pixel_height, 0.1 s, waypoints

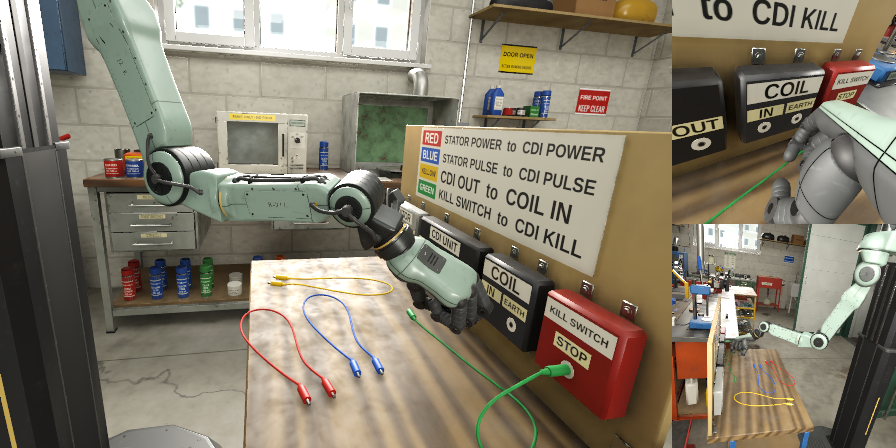R 202 306 566, 24 91 34, 82 0 -58, 13, tips 22 33 129, 24 79 131, 8 53 89, -13 48 80. Base. Camera 395, 1 26 97, 100 -4 0

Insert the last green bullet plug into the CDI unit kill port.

R429311069501468500501t500500500i500502500m500500500r500500499 B500500501
